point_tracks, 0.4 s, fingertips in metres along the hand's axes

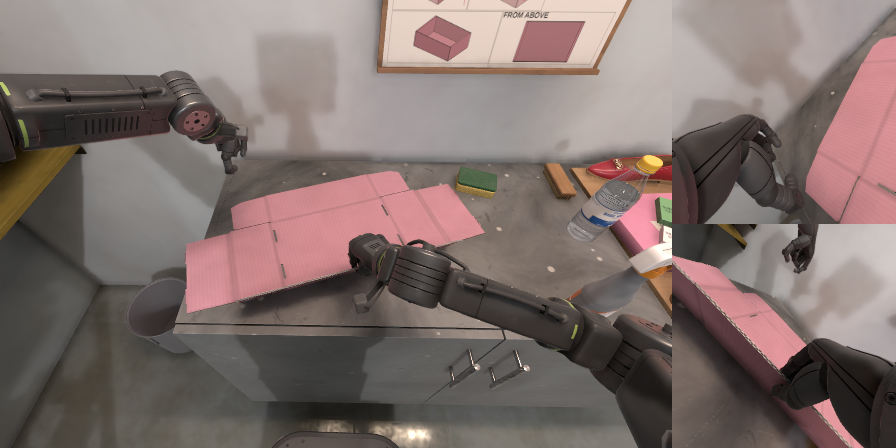R 43 84 601, -8 50 86, -43 -80 42, 0, tips 13 33 104, 18 44 105, 4 43 104, -10 40 102, -23 40 92. L -204 -126 654, -1 69 72, -12 72 -69, 25, tips 13 -13 90, 13 -66 91, 5 -36 63, -8 -33 56, -18 -33 50. Base. Head 2 51. Camera 1381, 0 -62 -78
0: (367.9, 237.9, 0.498)
1: (359.7, 270.6, 0.597)
2: (355.0, 261.8, 0.605)
3 thumb: (0.013, 0.033, 0.104)
4 index: (0.018, 0.044, 0.105)
5 middle: (0.004, 0.043, 0.104)
6 ring: (-0.010, 0.040, 0.102)
7 little: (-0.023, 0.040, 0.092)
10: (224.4, 109.1, 0.567)
11: (234.9, 169.8, 0.639)
12: (241.9, 157.3, 0.669)
13 thumb: (0.013, -0.013, 0.090)
14 index: (0.013, -0.066, 0.091)
15 middle: (0.005, -0.036, 0.063)
16 ring: (-0.008, -0.033, 0.056)
17 little: (-0.018, -0.033, 0.050)
base: (0.000, 0.000, 0.000)
head: (0.027, 0.894)

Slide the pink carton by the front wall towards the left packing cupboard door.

0: (364.7, 238.9, 0.497)
1: (357.1, 272.0, 0.596)
2: (352.5, 263.2, 0.604)
3 thumb: (0.017, 0.064, 0.085)
4 index: (0.016, 0.024, 0.095)
5 middle: (0.005, 0.035, 0.100)
6 ring: (-0.009, 0.034, 0.099)
7 little: (-0.023, 0.041, 0.092)
10: (224.5, 109.1, 0.567)
11: (234.9, 169.8, 0.639)
12: (242.0, 157.2, 0.670)
14 index: (0.013, -0.065, 0.091)
15 middle: (0.005, -0.036, 0.062)
16 ring: (-0.009, -0.033, 0.056)
head: (0.028, 0.893)
